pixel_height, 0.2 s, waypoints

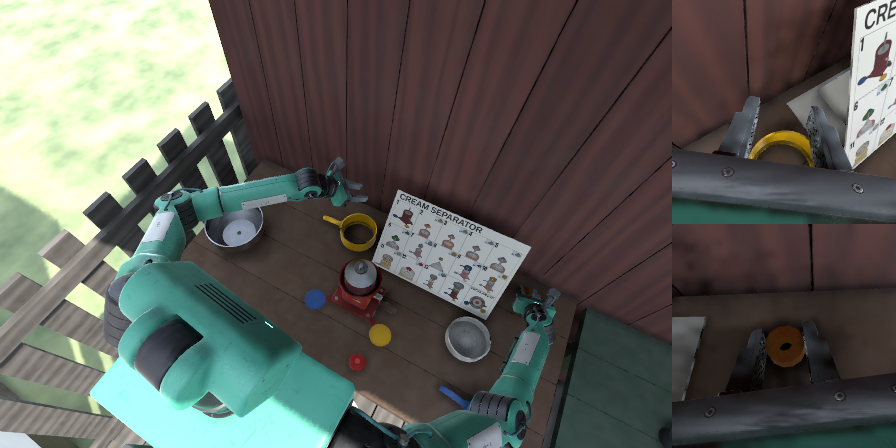R 624 1210 478, 27 57 77, 94 1 -34, 32. L 62 997 742, 78 57 26, 32 0 -95, 43. Base. Camera 1227, -2 85 53, 100 2 0

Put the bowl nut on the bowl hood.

R527291017500500500468 L360192230 B500500500
